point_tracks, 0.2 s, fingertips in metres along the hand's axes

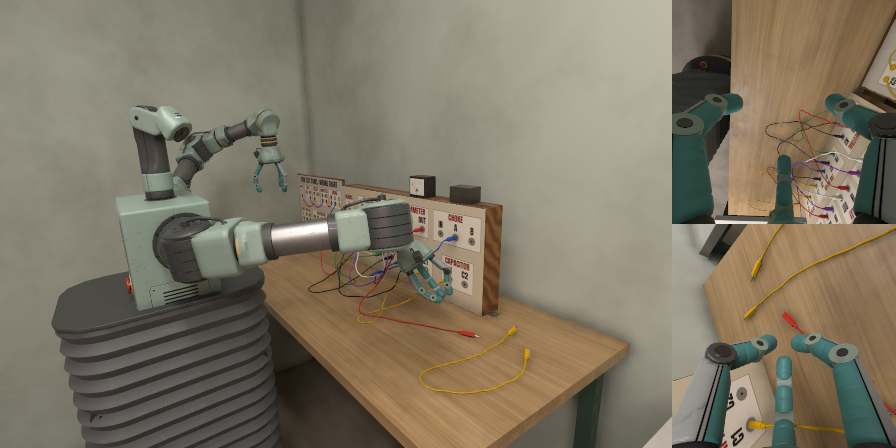R 264 173 930, 60 79 -12, -65 56 52, 19, tips 0 -17 147, 15 9 147, -15 9 147. L -225 -137 1370, 8 95 30, 28 -31 91, 94, tips 0 55 146, 48 -28 147, -48 -27 147. Base. Camera 1330, -6 -97 -24
0: (411.1, 253.8, 0.944)
1: (447.1, 288.8, 0.920)
2: (434.8, 296.0, 0.940)
3 thumb: (0.000, -0.017, 0.147)
4 index: (0.015, 0.009, 0.147)
5 middle: (-0.015, 0.009, 0.147)
10: (269.6, 152.9, 1.335)
11: (280.3, 182.5, 1.422)
12: (267.1, 189.3, 1.319)
13 thumb: (0.000, 0.055, 0.146)
14 index: (0.048, -0.028, 0.147)
15 middle: (-0.048, -0.027, 0.147)
base: (0.000, 0.000, 0.000)

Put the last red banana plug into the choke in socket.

0: (416.8, 262.3, 0.945)
1: (452.9, 297.6, 0.919)
2: (440.6, 304.6, 0.940)
3 thumb: (0.000, -0.018, 0.147)
10: (269.6, 153.0, 1.335)
11: (280.4, 182.6, 1.423)
12: (267.1, 189.3, 1.318)
13 thumb: (0.000, 0.054, 0.146)
14 index: (0.048, -0.027, 0.146)
